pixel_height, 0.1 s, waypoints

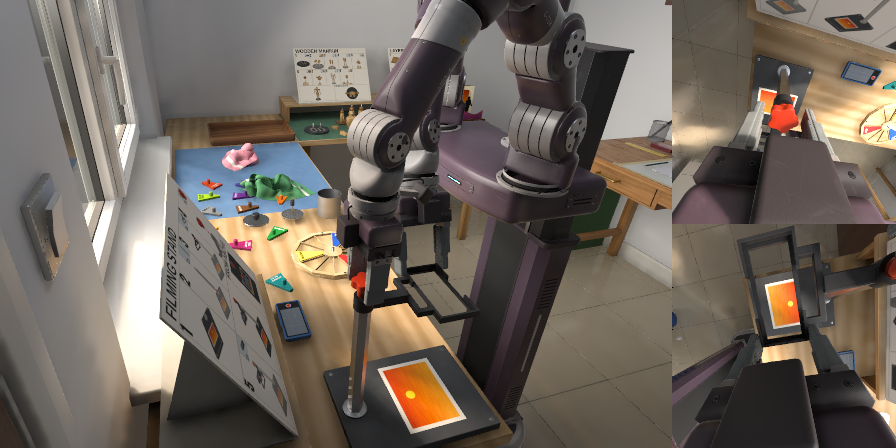R 163 421 632, 10 94 -33, -95 0 -30, 68. L 58 394 534, -1 100 0, -35 -1 94, 54. Base. Camera 688, 2 48 88, 100 -4 0

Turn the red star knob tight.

R420263268500500500490 L365282294501389500500 B500500500
